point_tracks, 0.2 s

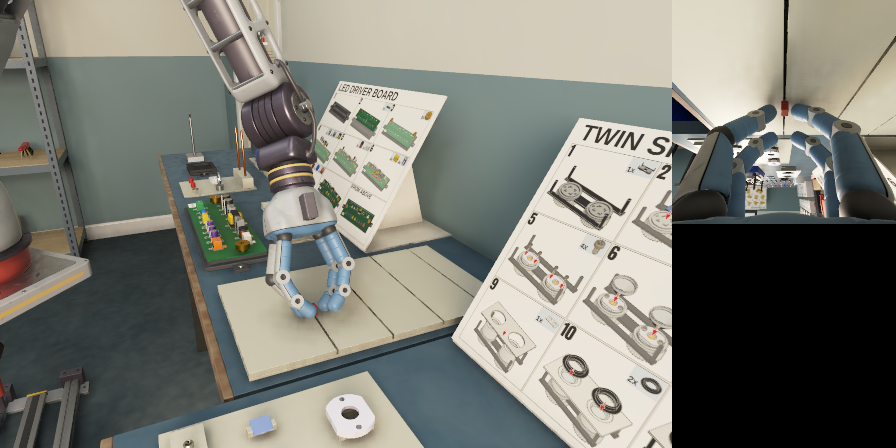R -25 102 566, 20 97 -10, 91 -15 40, 15, tips 18 -15 147, 18 16 146, -18 16 147, -18 -16 147. Base. Camera 339, 0 -93 -37
0: (297.1, 211.4, 0.579)
1: (302.6, 305.2, 0.559)
2: (327.8, 299.2, 0.573)
3: (0.018, -0.015, 0.147)
4: (0.018, 0.016, 0.146)
5: (-0.018, 0.016, 0.147)
6: (-0.018, -0.016, 0.147)
base: (0.000, 0.000, 0.000)

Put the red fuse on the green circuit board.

0: (297.1, 212.1, 0.579)
1: (302.7, 305.8, 0.560)
2: (327.8, 299.8, 0.574)
5: (-0.018, 0.015, 0.146)
6: (-0.018, -0.015, 0.146)
